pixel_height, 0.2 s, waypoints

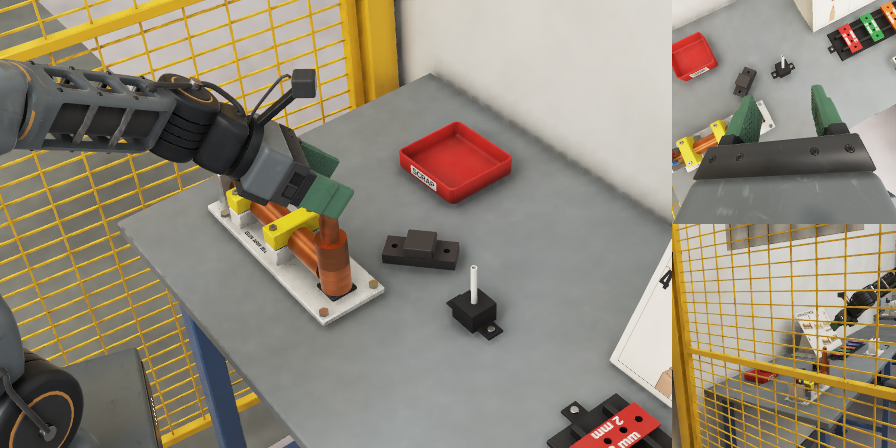R -74 702 879, 78 62 10, 24 -15 -96, 62. Base. Camera 956, -6 65 76, 100 9 0

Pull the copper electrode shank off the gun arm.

R315166243507487510500
